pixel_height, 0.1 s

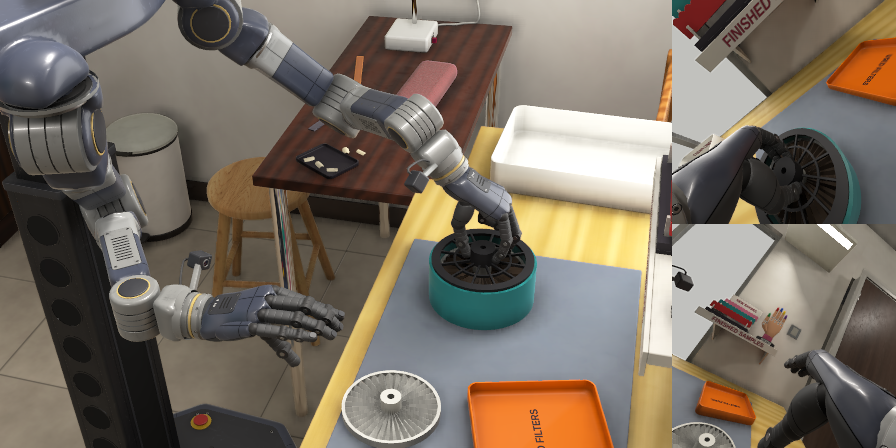R -74 791 883, 80 57 -16, 53 -81 -26, 96, tips 15 -12 123, 21 106 124, 4 106 125, -13 107 122, -28 104 102. L 184 869 1160, 1 100 0, -95 1 30, 31, tips 20 -23 124, 24 -69 125, 6 -69 125, -10 -41 57, -22 -41 52. Base. Camera 972, -3 57 82, 100 6 0

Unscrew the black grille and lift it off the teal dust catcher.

R312338180 L482251101500500500485t502481495i498510497m500509497r500500500l500499499 B500500500
